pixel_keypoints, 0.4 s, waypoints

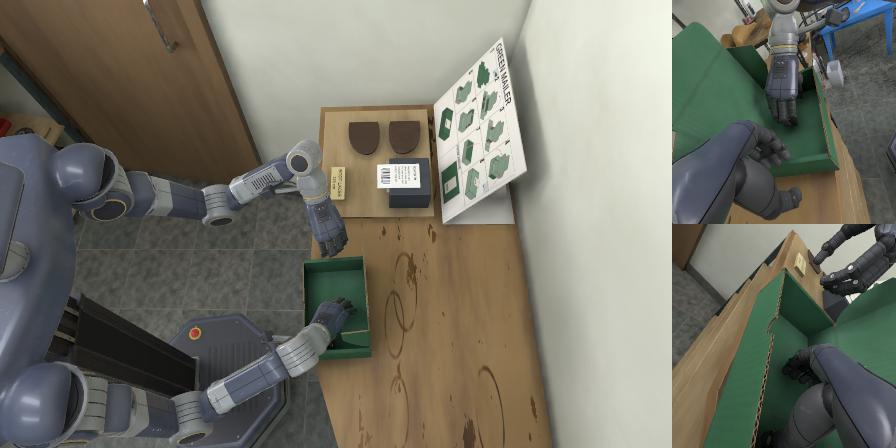R -1 257 1159, 31 46 83, 24 -88 41, 74, tips 13 1 124, 19 89 125, 4 90 125, -13 91 121, -28 92 108. L -37 49 1163, 1 48 88, -40 -80 44, 36, tips 15 -21 125, 21 -72 125, 4 -72 126, -12 -73 121, -27 -75 109. Base. Camera 2022, -8 -46 -89

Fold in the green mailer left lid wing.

R484635512494682514502631511t502503500i502499501m500500500r500500500l500500500 L487479500478506497495531497t500502500i500497500m500497500r500497500l500498500 B500500500
